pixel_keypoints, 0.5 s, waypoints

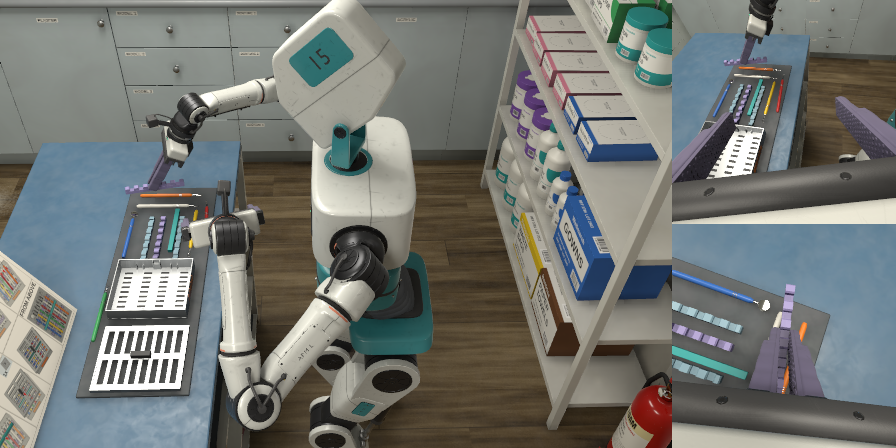R -488 -109 1848, -51 69 51, -24 -68 69, 11. L -250 -14 1477, -24 -15 96, 95 -22 20, 128. Base. Camera 1299, 2 -72 -70

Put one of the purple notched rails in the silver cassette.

R324424459311490451308483445 L388502500 B500500500
